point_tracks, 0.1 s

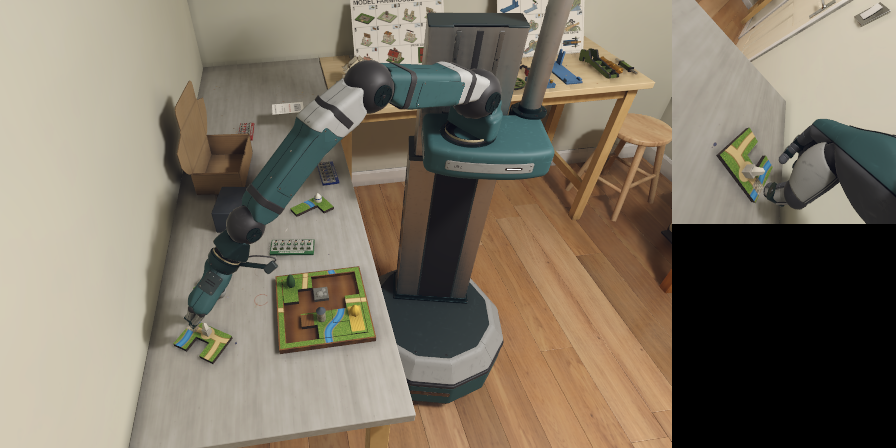R -287 194 961, -35 55 76, -44 62 -65, 19, tips 15 23 124, 15 71 126, 6 43 74. Base. Camera 863, -3 -74 -67
0: (208.9, 289.0, 0.870)
1: (206.9, 306.7, 0.974)
2: (195.2, 320.4, 0.948)
3: (0.015, 0.023, 0.124)
4: (0.015, 0.071, 0.126)
5: (0.006, 0.043, 0.074)
base: (0.000, 0.000, 0.000)

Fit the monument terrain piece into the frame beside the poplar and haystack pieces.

0: (209.3, 288.8, 0.870)
1: (206.9, 306.8, 0.973)
2: (195.2, 320.4, 0.948)
5: (0.006, 0.043, 0.075)
